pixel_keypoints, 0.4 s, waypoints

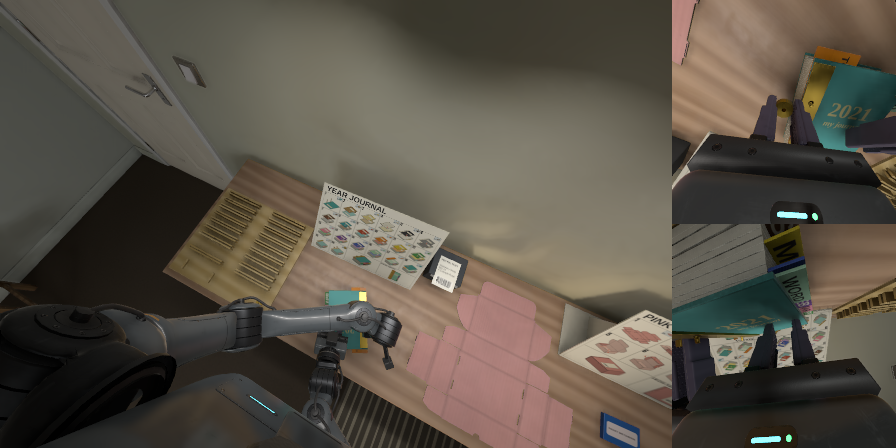R 0 319 845, 16 -53 83, -98 -18 7, 24. L 127 348 836, 0 37 93, -100 -1 0, 23. Base. Head 29 68. Camera 983, 0 -37 -93

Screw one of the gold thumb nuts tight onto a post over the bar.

R493690501505641502493637502 L543655490533654491540654491
